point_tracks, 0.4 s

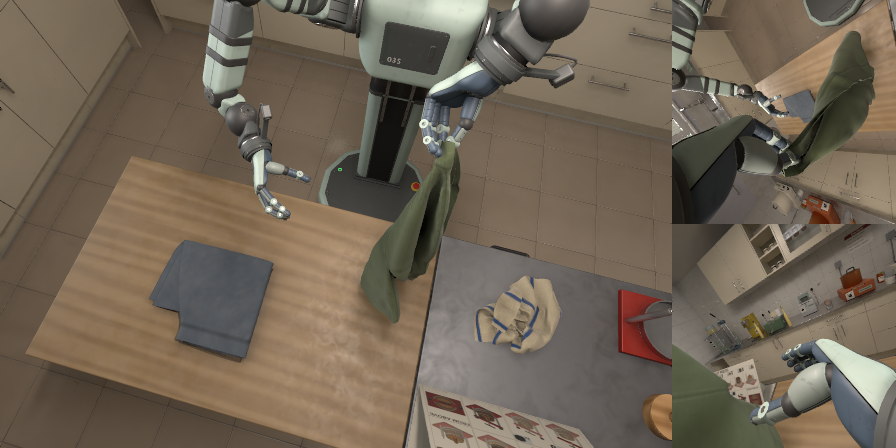R -82 -58 809, 87 48 5, -44 83 -35, 74, tips 12 -4 105, 17 83 106, 3 82 105, -11 83 102. L 148 -103 559, -23 95 22, 62 31 -72, 0, tips 15 -35 105, 19 -43 106, 4 -39 105, -10 -38 102. Base. Camera 1142, 3 -38 -93
0: (241.4, 165.2, 0.803)
1: (305.0, 176.0, 0.826)
2: (283.1, 213.4, 0.793)
3: (0.012, -0.004, 0.105)
4: (0.017, 0.083, 0.106)
5: (0.003, 0.082, 0.105)
6: (-0.011, 0.083, 0.102)
10: (467.4, 59.4, 0.533)
11: (447.6, 150.2, 0.552)
12: (436.0, 147.6, 0.567)
13: (0.015, -0.035, 0.105)
14: (0.019, -0.043, 0.106)
15: (0.004, -0.039, 0.105)
16: (-0.010, -0.038, 0.102)
base: (0.000, 0.000, 0.000)

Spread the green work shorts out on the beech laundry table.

0: (241.4, 165.0, 0.803)
1: (304.9, 175.8, 0.826)
2: (283.1, 213.2, 0.793)
3: (0.013, -0.004, 0.105)
10: (477.7, 60.3, 0.532)
11: (442.5, 147.5, 0.555)
12: (433.3, 143.8, 0.571)
13: (0.020, -0.076, 0.075)
14: (0.014, -0.014, 0.088)
15: (0.005, -0.025, 0.097)
16: (-0.010, -0.039, 0.102)
